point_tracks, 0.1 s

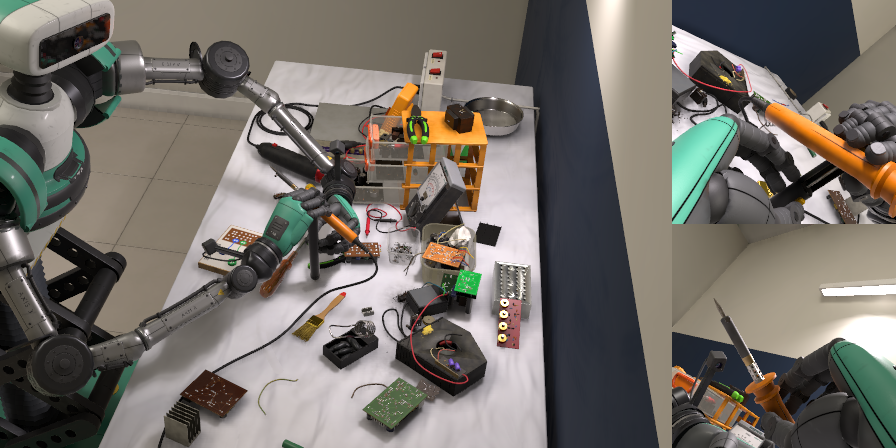R -43 -28 1743, 57 -15 81, 24 -91 -34, 12, tips 21 39 122, 21 69 127, 4 64 127, -12 54 121, -27 57 109. L -34 33 1771, -62 52 -58, -78 -39 49, 15, tips 14 -31 124, 24 -61 125, 6 -61 125, -10 -41 60, -21 -40 55. Base. Camera 1181, 4 -80 -59
0: (271.9, 217.1, 1.646)
1: (310.0, 215.7, 1.748)
2: (314.0, 200.2, 1.737)
3: (0.021, 0.039, 0.122)
4: (0.021, 0.069, 0.127)
5: (0.004, 0.064, 0.127)
6: (-0.012, 0.054, 0.121)
7: (-0.027, 0.057, 0.109)
10: (355.6, 208.5, 1.841)
11: (310.1, 236.9, 1.779)
12: (324.1, 244.3, 1.762)
13: (0.014, -0.031, 0.124)
14: (0.024, -0.061, 0.125)
15: (0.006, -0.061, 0.125)
16: (-0.010, -0.041, 0.060)
17: (-0.021, -0.040, 0.055)
base: (0.000, 0.000, 0.000)

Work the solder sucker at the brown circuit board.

0: (270.6, 211.9, 1.641)
1: (309.6, 207.9, 1.741)
2: (312.1, 197.9, 1.734)
3: (0.021, 0.058, 0.114)
4: (0.020, 0.051, 0.122)
5: (0.004, 0.059, 0.125)
6: (-0.013, 0.052, 0.120)
10: (355.5, 208.4, 1.841)
11: (312.9, 238.3, 1.775)
12: (321.1, 242.6, 1.765)
13: (0.014, -0.035, 0.123)
14: (0.023, -0.060, 0.125)
15: (0.006, -0.058, 0.124)
17: (-0.021, -0.040, 0.054)
